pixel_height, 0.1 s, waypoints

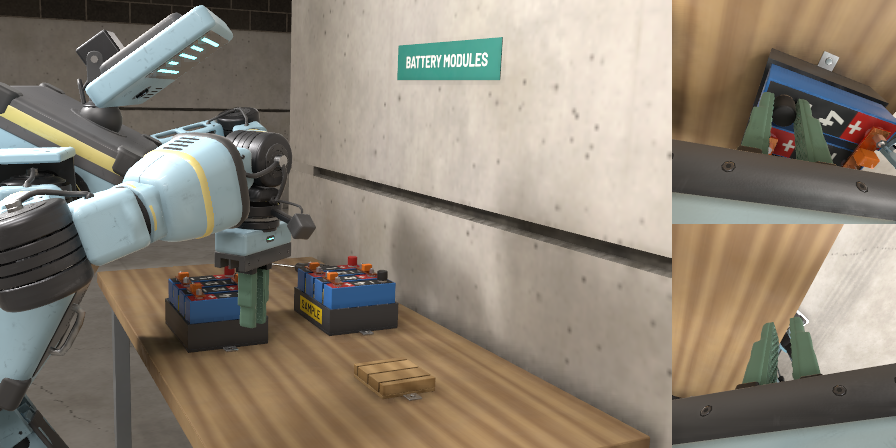R -101 297 979, -1 100 0, -46 0 -89, 13. L -154 379 1455, 0 100 1, -85 0 -53, 20. Base. Camera 495, 0 17 98, 100 -3 0

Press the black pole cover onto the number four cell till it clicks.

R253314198501500500500 L251283117500499501480 B500500500
